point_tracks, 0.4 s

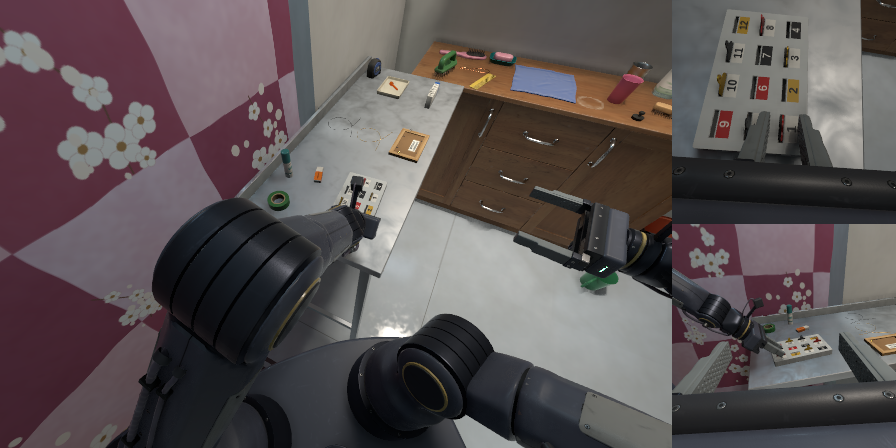R 335 -16 471, -82 -42 39, 57 -66 49, 110. L 65 -16 719, 26 -11 96, 93 30 -22, 28. Camera 616, 0 -59 -81
0: (616.4, 245.2, 0.425)
1: (522.0, 240.3, 0.439)
2: (538.7, 190.9, 0.503)
10: (350.7, 221.7, 0.603)
11: (368.8, 219.6, 0.713)
12: (351.4, 214.2, 0.724)

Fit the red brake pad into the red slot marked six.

0: (616.5, 245.2, 0.425)
1: (522.1, 240.3, 0.440)
2: (538.8, 190.8, 0.503)
10: (350.6, 221.8, 0.603)
11: (363.7, 218.1, 0.716)
12: (356.4, 215.8, 0.721)
